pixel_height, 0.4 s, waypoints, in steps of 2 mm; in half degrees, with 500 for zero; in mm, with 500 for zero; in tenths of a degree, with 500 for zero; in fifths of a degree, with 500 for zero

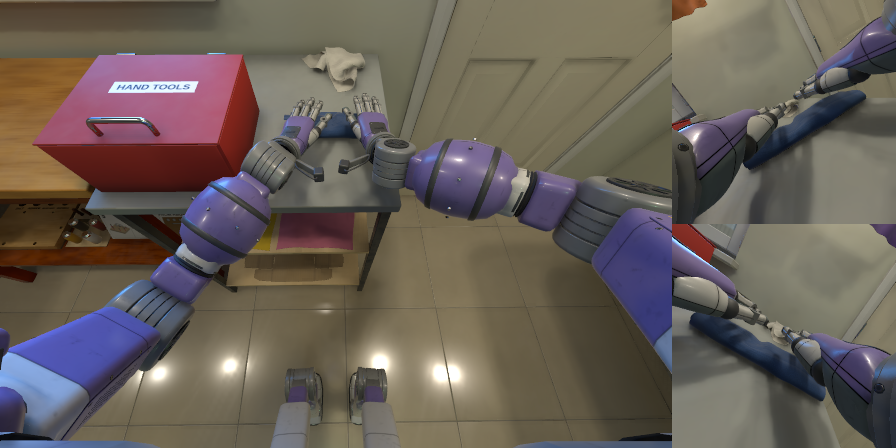R 58 463 477, -12 89 45, -1 -45 89, 29, tips 55 104 74, 27 143 97, 4 154 102, -18 145 98. L -56 464 462, 17 89 43, -11 45 -89, 29, tips 56 -104 74, 27 -143 97, 4 -153 102, -18 -144 97. Base. Head 0 62. Camera 1316, 0 88 47, 100 0 0

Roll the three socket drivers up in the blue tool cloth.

R358143423500500500501t501500500i500500500r500500500 L312148423500500500501t500500500i500500500m500500500r501500501 B500500500
